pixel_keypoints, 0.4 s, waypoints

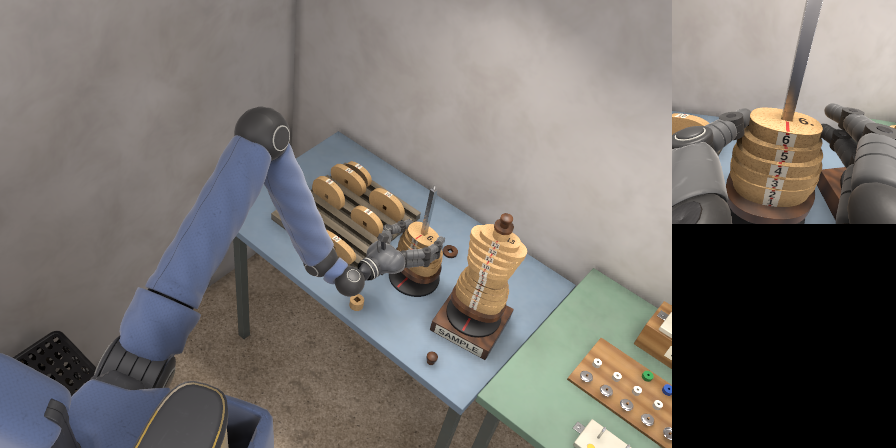R 231 29 1992, 75 -45 49, 67 48 -57, 92, tips 0 -54 177, 15 63 178, -15 58 178. Base. Camera 1645, 7 -68 -73

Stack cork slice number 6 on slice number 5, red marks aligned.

R552546499567499500599531498t500498500i500502500m500502500
